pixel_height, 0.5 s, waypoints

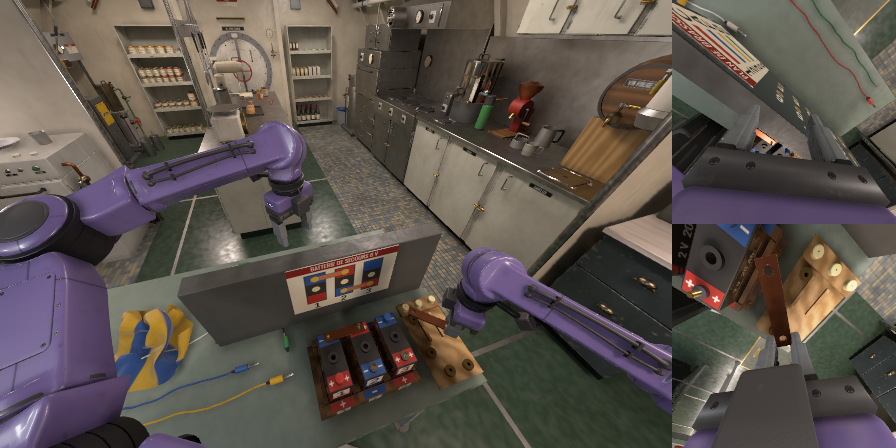R 277 533 244, 0 100 0, 44 0 90, 22. L -99 370 398, 0 100 0, 65 0 76, 66. Base. Head 12 41. Camera 693, 0 65 76, 100 0 0

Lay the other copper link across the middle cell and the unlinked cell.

R418339192499426501488 L294231323
